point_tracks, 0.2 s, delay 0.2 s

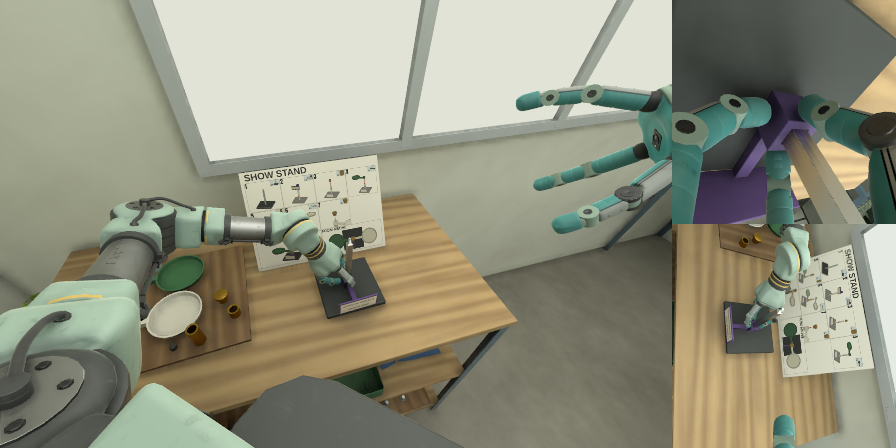R 253 -66 321, -80 22 56, 19 -79 58, 142, tips 0 -82 147, 71 41 147, -71 41 147. L 19 151 763, 45 58 68, 19 -81 56, 29, tips 0 19 149, 15 -9 147, -24 -19 149. Base. Head 25 42. Camera 1519, 0 -74 -67
0: (703.1, 125.0, 0.253)
1: (566.9, 221.2, 0.274)
2: (530.1, 128.0, 0.368)
3: (0.000, -0.082, 0.147)
4: (0.071, 0.041, 0.147)
5: (-0.071, 0.041, 0.147)
10: (321.2, 255.1, 0.682)
11: (343.3, 268.2, 0.777)
12: (340.3, 284.0, 0.749)
13: (0.000, 0.019, 0.149)
14: (0.015, -0.009, 0.147)
15: (-0.024, -0.019, 0.149)
base: (0.000, 0.000, 0.000)
head: (0.437, 0.732)

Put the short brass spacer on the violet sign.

0: (703.8, 124.7, 0.252)
1: (567.1, 221.3, 0.273)
2: (530.2, 127.9, 0.367)
10: (297.9, 243.8, 0.632)
11: (325.2, 255.4, 0.735)
12: (318.3, 281.1, 0.693)
13: (0.000, 0.035, 0.147)
14: (0.030, -0.017, 0.146)
15: (-0.034, -0.021, 0.147)
head: (0.440, 0.731)
